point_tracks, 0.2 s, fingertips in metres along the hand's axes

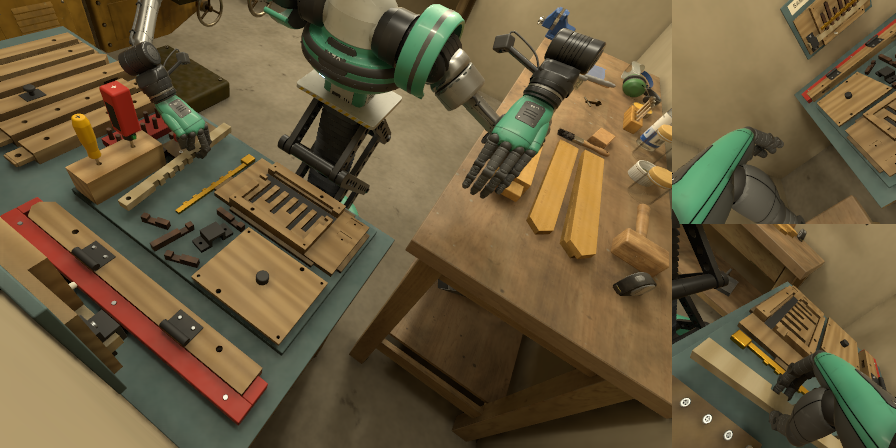R -355 -189 879, -21 60 77, 87 48 -14, 18, tips 16 30 124, 25 63 126, 7 64 125, -10 42 56, -22 42 51. L 266 -103 642, -21 60 77, 54 -58 61, 96, tips 15 12 123, 21 -106 124, 4 -106 125, -13 -107 122, -28 -104 102. Base. Camera 1515, 21 -61 -77
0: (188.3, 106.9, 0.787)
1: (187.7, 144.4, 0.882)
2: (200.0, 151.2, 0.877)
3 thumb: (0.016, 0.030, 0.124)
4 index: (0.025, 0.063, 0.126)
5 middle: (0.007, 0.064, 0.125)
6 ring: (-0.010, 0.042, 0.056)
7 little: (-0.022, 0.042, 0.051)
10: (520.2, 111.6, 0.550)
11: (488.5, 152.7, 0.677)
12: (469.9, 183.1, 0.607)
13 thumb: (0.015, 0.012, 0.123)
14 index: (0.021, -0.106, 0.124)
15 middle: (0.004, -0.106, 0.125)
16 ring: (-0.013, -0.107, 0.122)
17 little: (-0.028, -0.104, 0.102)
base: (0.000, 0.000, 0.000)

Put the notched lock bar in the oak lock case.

0: (188.2, 106.3, 0.786)
1: (190.1, 145.2, 0.880)
2: (197.6, 149.3, 0.877)
3 thumb: (0.019, 0.057, 0.114)
4 index: (0.022, 0.049, 0.121)
5 middle: (0.006, 0.051, 0.120)
6 ring: (-0.011, 0.042, 0.056)
7 little: (-0.021, 0.041, 0.051)
10: (520.2, 111.6, 0.550)
11: (488.4, 152.7, 0.677)
12: (469.9, 183.1, 0.607)
